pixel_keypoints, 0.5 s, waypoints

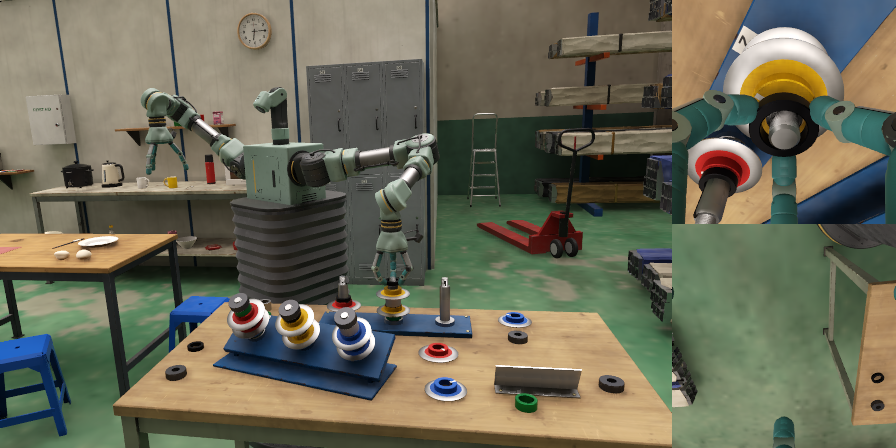R -631 -203 1915, 5 98 22, 69 13 -72, 142, tips 0 -82 147, 71 41 147, -71 41 147. L 167 163 1547, 5 98 21, 78 10 -61, 38, tips 0 27 145, 24 -13 145, -24 -14 145. Base. Camera 647, -5 -98 -21

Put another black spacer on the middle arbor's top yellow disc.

L554528502562589504549586499t500497499i497502499m503503499 B500500500
